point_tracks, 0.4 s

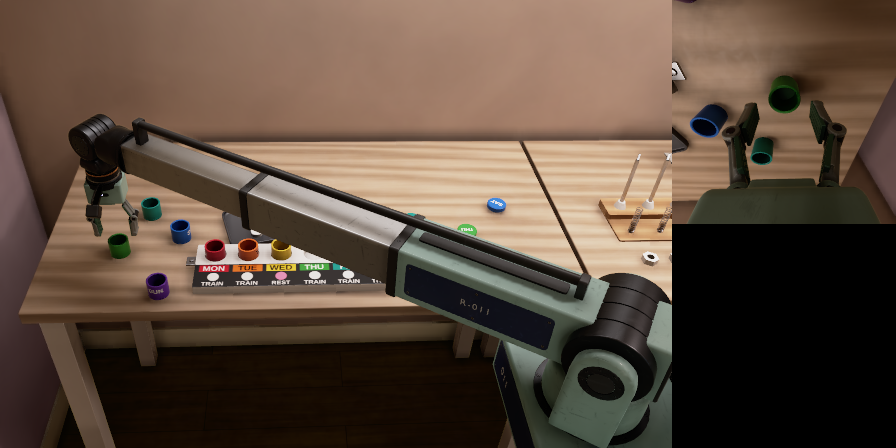R -465 10 1415, -3 77 64, -100 2 -6, 62. Base. Camera 1842, 3 -77 -64
0: (104.4, 182.0, 1.338)
1: (135.1, 227.5, 1.417)
2: (95.5, 228.1, 1.412)
base: (0.000, 0.000, 0.000)

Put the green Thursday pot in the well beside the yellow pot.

0: (106.2, 194.5, 1.354)
1: (136.4, 238.8, 1.433)
2: (97.2, 239.5, 1.428)
